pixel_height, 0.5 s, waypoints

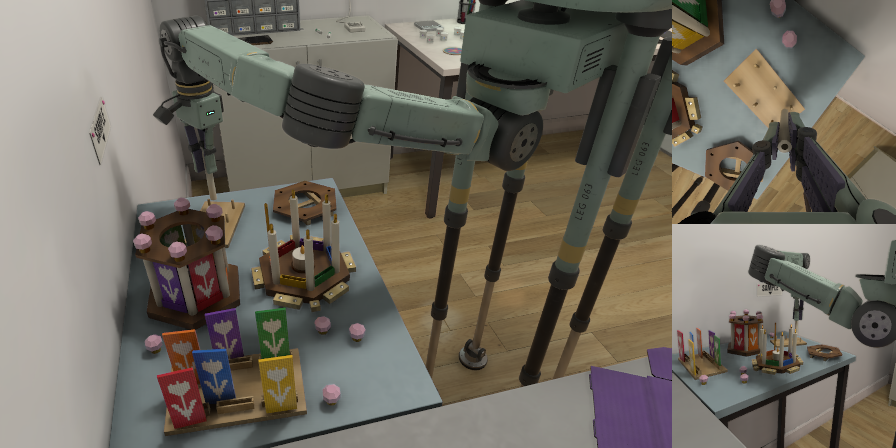R -264 493 895, 0 100 0, -72 0 70, 10. Base. Camera 617, 0 59 81, 100 1 0

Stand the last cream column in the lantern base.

R227137223498433498490 B500500500
